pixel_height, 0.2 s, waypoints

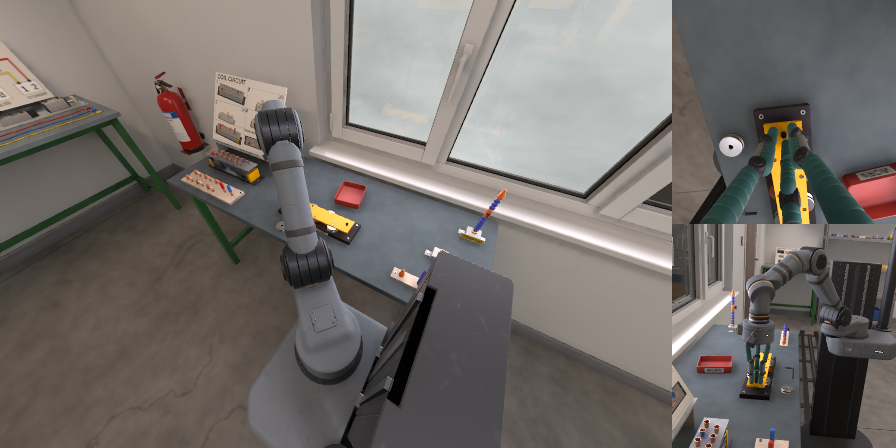R -181 612 668, -1 100 1, -11 -1 99, 18. Base. Head -59 49. Camera 669, 0 75 66, 100 0 0

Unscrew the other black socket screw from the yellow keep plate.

R290197058500558500500
